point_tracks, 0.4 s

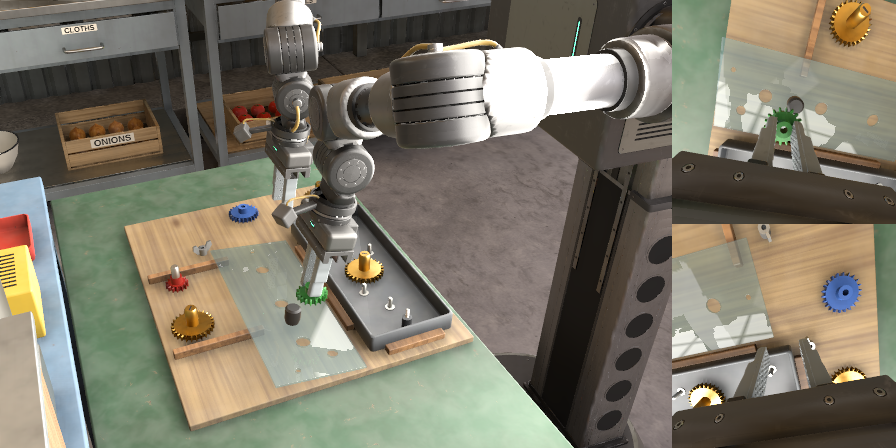R -99 -45 1322, -13 85 50, -40 -51 76, 38. L -37 92 1099, -23 86 46, -40 -51 76, 19. Base. Camera 791, 0 -83 -56
0: (288.1, 139.8, 1.262)
1: (287.0, 206.4, 1.301)
2: (276.3, 191.3, 1.344)
10: (328.1, 214.9, 1.045)
11: (306.3, 275.3, 1.114)
12: (315.6, 289.6, 1.085)
base: (0.000, 0.000, 0.000)

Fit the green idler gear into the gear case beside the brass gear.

0: (251.7, 127.7, 1.313)
1: (251.7, 192.3, 1.351)
2: (242.6, 178.2, 1.395)
10: (373.7, 194.0, 1.103)
11: (353.0, 255.7, 1.166)
12: (358.2, 262.4, 1.150)
